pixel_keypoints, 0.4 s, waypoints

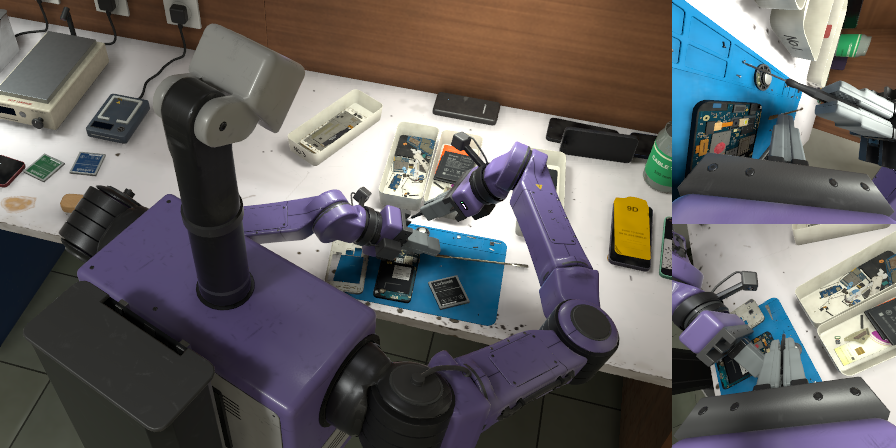R 173 -26 1469, -61 29 73, 51 -56 65, 7. L 174 41 1475, 88 26 40, 47 -55 -69, 0. Base. Camera 1165, 0 -66 -75

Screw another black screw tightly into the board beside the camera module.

R646449510593483510596472506 L537502504597521502589532505 B500500500
